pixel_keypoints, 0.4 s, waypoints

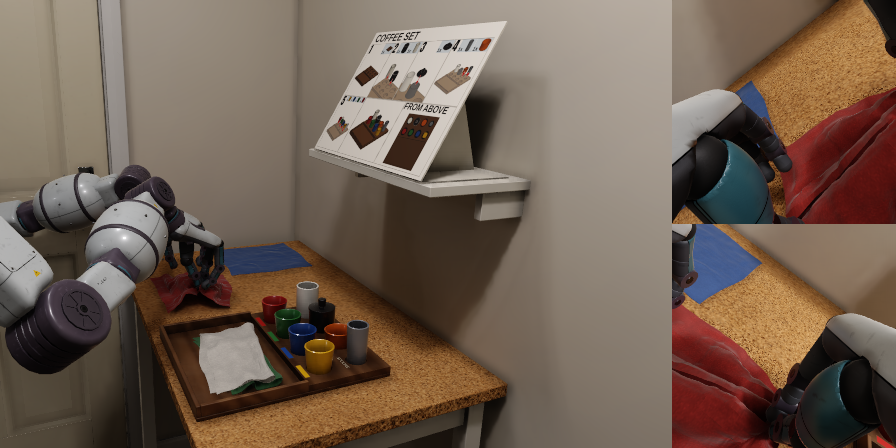R -329 139 1394, -1 96 27, 87 -12 48, 0, tips 21 47 153, 31 59 154, 5 59 154. L -411 101 1552, 1 96 28, -94 10 -33, 49, tips 21 -24 153, 30 -93 154, 6 -93 154. Base. Camera 570, 4 -97 -26

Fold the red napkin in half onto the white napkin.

R365509498363580498371578498t505530487i498482491m502491495 L346489498336553497364549499t500500500i500500500m500500500 B500500500
